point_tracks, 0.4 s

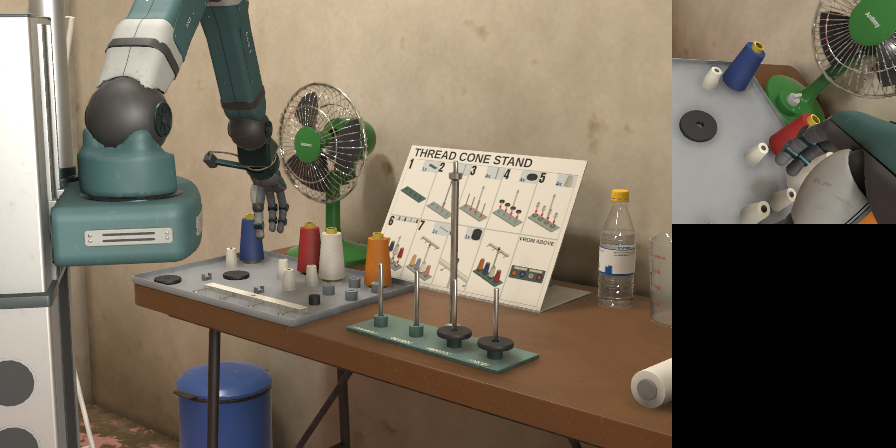R -131 10 1901, -1 98 20, 34 -18 92, 62, tips 15 8 124, 24 85 125, 7 85 125. Base. Camera 1233, 0 -98 -19
0: (267.1, 167.0, 1.877)
1: (258.8, 232.3, 1.863)
2: (275.8, 224.3, 1.939)
3: (0.015, 0.008, 0.124)
4: (0.024, 0.085, 0.125)
5: (0.007, 0.085, 0.125)
base: (0.000, 0.000, 0.000)

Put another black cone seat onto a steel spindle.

0: (239.3, 166.6, 1.965)
1: (236.8, 229.2, 1.948)
2: (246.7, 221.3, 2.028)
5: (0.007, 0.086, 0.125)
